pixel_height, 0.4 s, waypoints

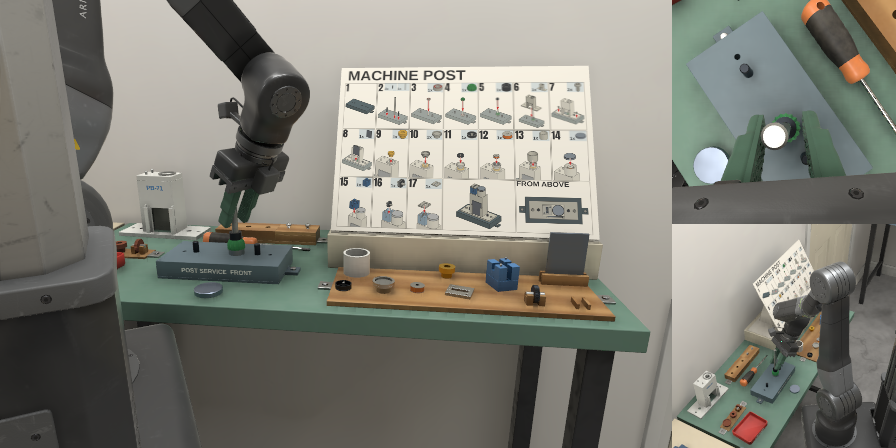R -165 208 753, -37 88 29, 61 0 79, 28. Camera 303, 0 28 96, 100 1 0

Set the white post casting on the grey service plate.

R225158185500501500500
